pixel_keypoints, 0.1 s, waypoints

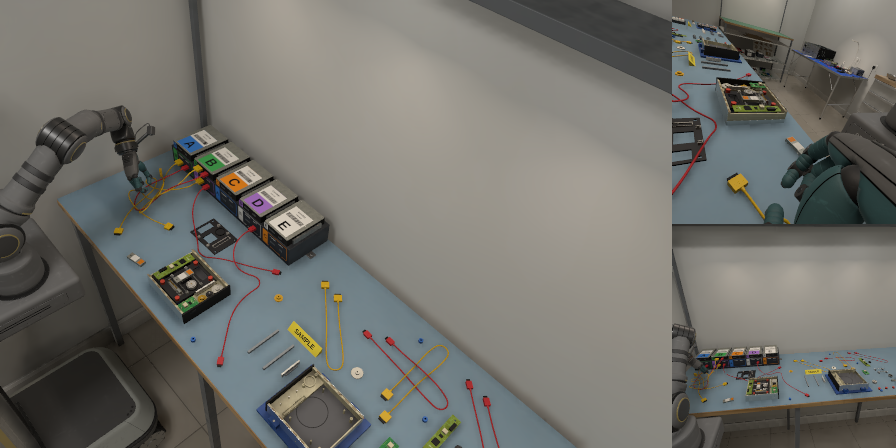R -556 -107 1567, 37 67 64, -5 70 -71, 9, tips 14 24 91, 15 55 92, 5 37 63. Base. Camera 1203, 10 -69 -72

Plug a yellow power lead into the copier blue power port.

R290405502316452493312459497t500500499i500500500m500499500 B500500500
